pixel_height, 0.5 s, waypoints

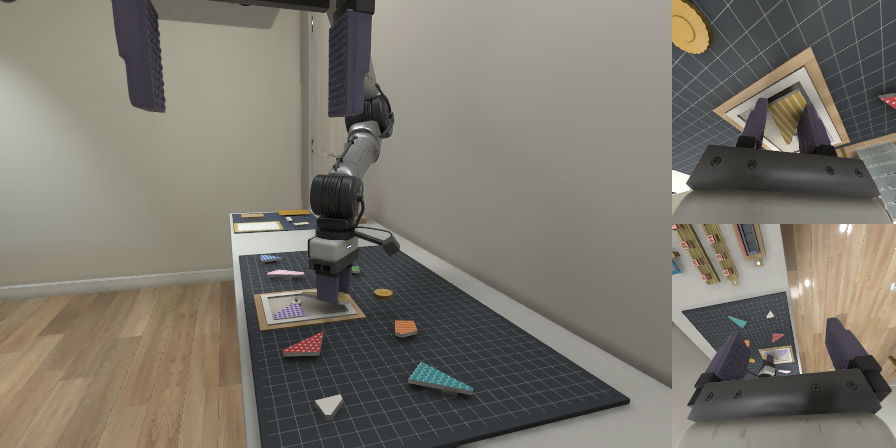R -46 -25 216, 0 100 0, -96 0 -28, 94. L 0 270 638, -1 100 0, -45 0 -89, 39. Base. Camera 314, 0 22 97, 100 -1 0

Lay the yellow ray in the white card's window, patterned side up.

R253092337 L333293036499500500498 B500500500
